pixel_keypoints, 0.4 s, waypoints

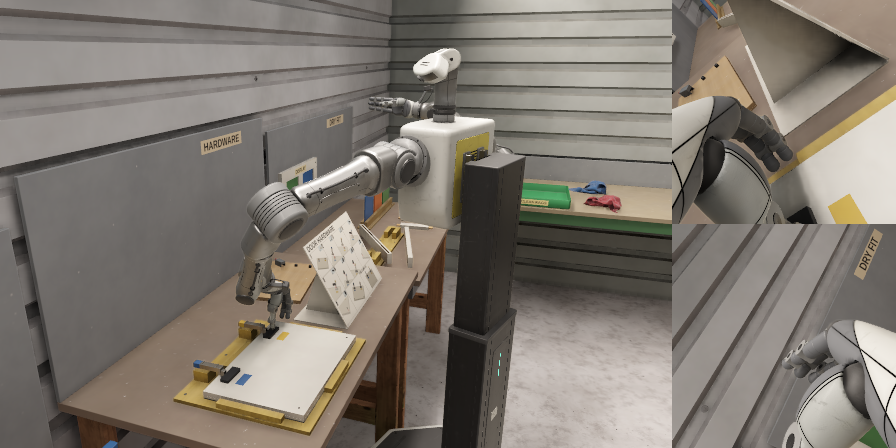R 161 -479 2086, -97 -3 -25, -23 -26 94, 104, tips 9 -10 133, 25 112 135, 7 113 135, -11 113 131. L -167 282 1576, -2 96 29, -33 27 -90, 59, tips 12 -12 134, 25 -89 136, 7 -87 135, -11 -43 71. Base. Camera 809, 0 -95 -31

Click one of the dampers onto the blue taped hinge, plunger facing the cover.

R568321500545318500535316500 L444570499438632505448618498t501493499i500507500m500504499r500500499 B500500500
